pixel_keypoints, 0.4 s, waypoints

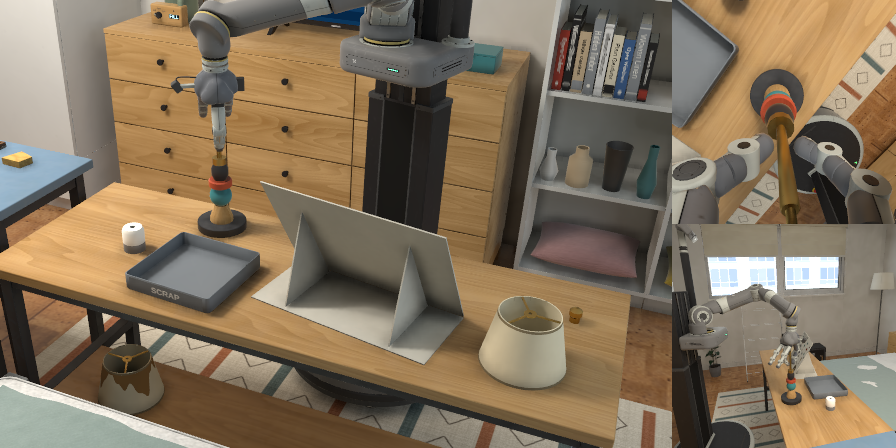R -283 -207 1851, -4 85 53, -19 -53 83, 19, tips 0 -22 175, 30 124 157, 0 20 178, -30 124 157. Base. Camera 940, 3 -88 -47

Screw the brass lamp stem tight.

R383300502391375504375366496t500500500i500500500m500500500r500500500 B500500500
